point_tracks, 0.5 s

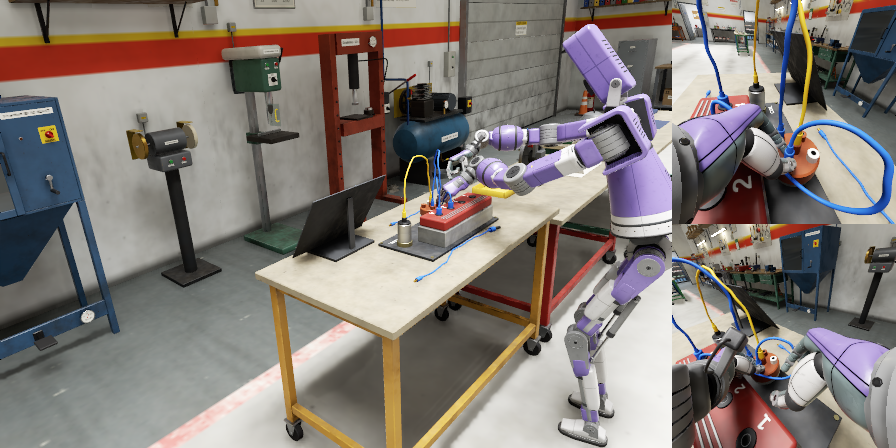R 541 -210 2126, -10 95 -28, -97 -3 26, 21, tips 16 22 124, 15 71 125, 6 44 74, -10 40 66. L 455 -104 2080, -37 62 69, 71 -29 64, 2, tips 18 -34 124, 17 -57 126, 7 -44 65, -10 -38 59. Base. Camera 791, -7 -93 -35
0: (456.5, 151.9, 2.159)
1: (460.3, 176.3, 2.121)
2: (451.0, 176.3, 2.131)
3: (0.016, 0.022, 0.124)
4: (0.015, 0.071, 0.125)
5: (0.006, 0.044, 0.074)
6: (-0.010, 0.040, 0.066)
10: (453.5, 180.6, 1.997)
11: (440.1, 198.7, 2.087)
12: (437.3, 199.9, 2.073)
13: (0.018, -0.034, 0.124)
14: (0.017, -0.057, 0.126)
15: (0.007, -0.044, 0.065)
16: (-0.010, -0.038, 0.059)
base: (0.000, 0.000, 0.000)

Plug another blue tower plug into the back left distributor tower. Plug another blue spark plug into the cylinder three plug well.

0: (456.0, 151.8, 2.161)
1: (459.8, 176.2, 2.122)
2: (450.5, 176.2, 2.133)
4: (0.015, 0.072, 0.125)
5: (0.007, 0.044, 0.073)
10: (453.0, 180.2, 1.997)
11: (440.0, 198.5, 2.086)
12: (437.4, 199.8, 2.073)
13: (0.018, -0.055, 0.117)
14: (0.019, -0.042, 0.120)
15: (0.006, -0.044, 0.065)
